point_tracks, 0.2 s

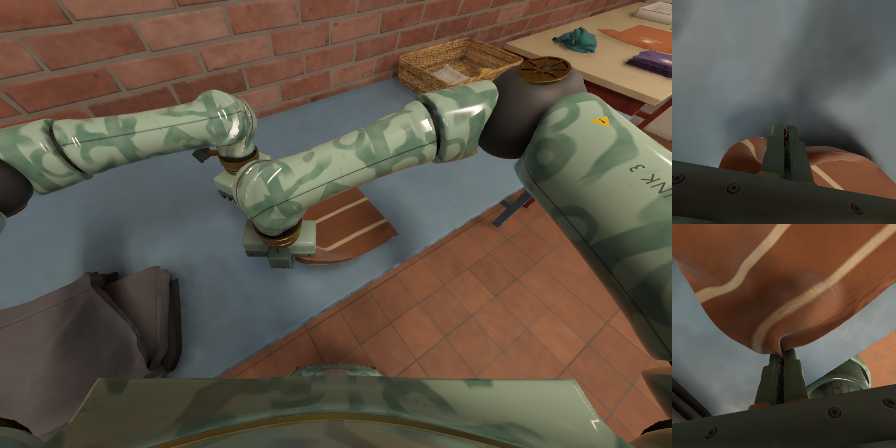R -98 76 449, -9 54 83, 100 2 9, 3. L -180 -34 521, -2 64 77, 48 -67 57, 3. Base. Head 0 56. Camera 498, 0 -56 -83
0: (279.1, 229.9, 0.349)
1: (280.4, 260.9, 0.448)
2: (292.1, 261.0, 0.450)
10: (242.2, 165.3, 0.429)
11: (260.7, 205.5, 0.528)
12: (254.1, 211.7, 0.514)
base: (0.000, 0.000, 0.000)
head: (0.001, 0.978)

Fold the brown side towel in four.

0: (279.3, 229.9, 0.349)
1: (281.3, 260.9, 0.448)
2: (291.4, 261.0, 0.450)
10: (242.4, 165.4, 0.429)
11: (260.6, 205.8, 0.527)
12: (254.5, 211.4, 0.515)
base: (0.006, -0.010, 0.000)
